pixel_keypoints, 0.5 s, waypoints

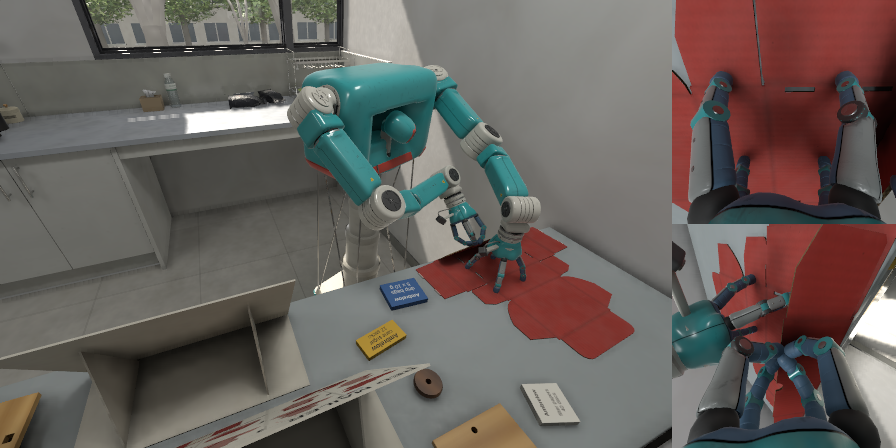R 422 57 923, 40 91 -7, 30 -6 95, 0, tips 0 -9 117, 10 0 116, 0 0 113, -12 0 121. L 465 140 888, 0 83 57, -94 -20 28, 126, tips 0 73 123, 73 0 123, 0 -73 123, -73 0 123. Base. Camera 630, 0 -82 -57

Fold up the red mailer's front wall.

R621476495638530489637529499t500498501i497500501m500507504r506500496 L668526512630565511681582512t500492503i499500500m500502502r508500503 B500500500
